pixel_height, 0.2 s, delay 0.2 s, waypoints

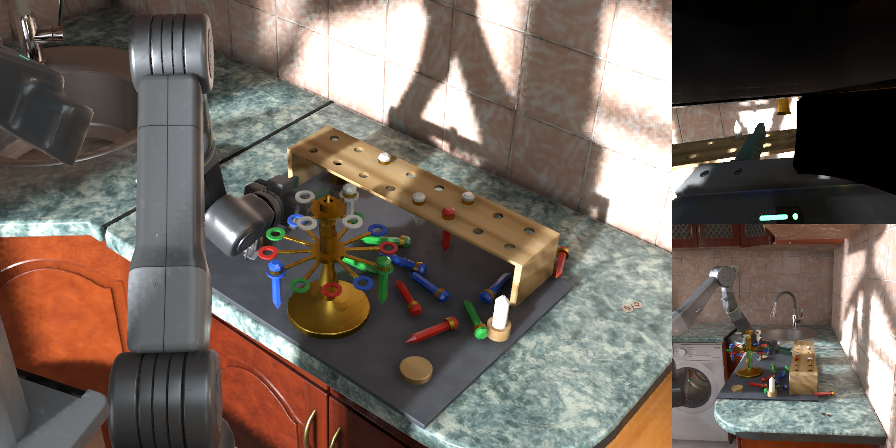R -49 943 1363, 51 24 83, -85 0 53, 53. Base. Camera 996, 0 60 80, 100 0 0

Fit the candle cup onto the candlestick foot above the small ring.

R315185045498500501500 B500500500
